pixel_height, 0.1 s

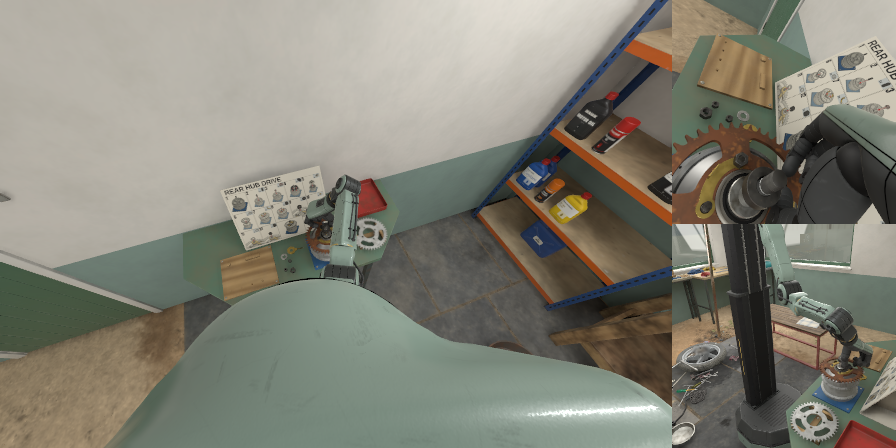R -64 848 525, 8 100 -1, -99 8 12, 4, tips 22 40 129, 24 73 131, 8 52 89, -13 48 79. Base. Head -14 58. Camera 992, 0 85 53, 100 0 0

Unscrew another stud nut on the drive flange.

R320225145500498500496t500505500i500495500m500500500r500500500
